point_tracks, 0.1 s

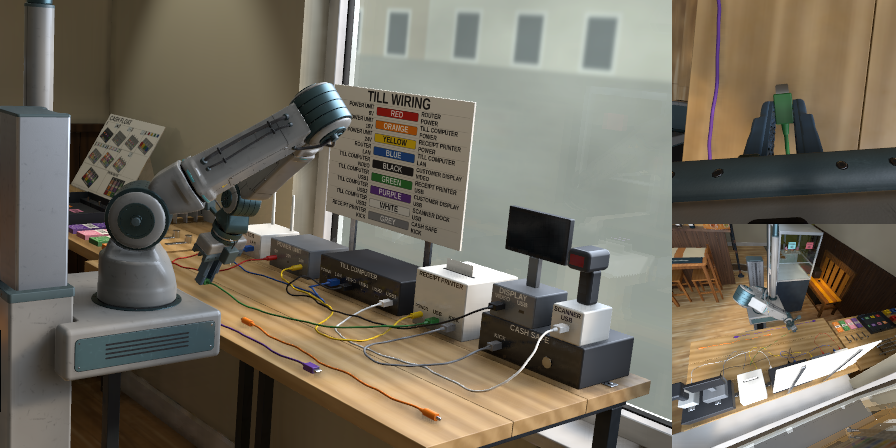R -298 122 2101, -42 78 46, 65 -10 75, 16. Base. Camera 1410, 7 -98 -19
0: (223.1, 235.8, 2.046)
1: (197.9, 277.8, 2.088)
2: (209.8, 275.5, 2.115)
base: (0.000, 0.000, 0.000)

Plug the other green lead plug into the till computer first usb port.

0: (236.6, 230.1, 2.034)
1: (217.6, 271.1, 2.093)
2: (225.3, 270.3, 2.104)
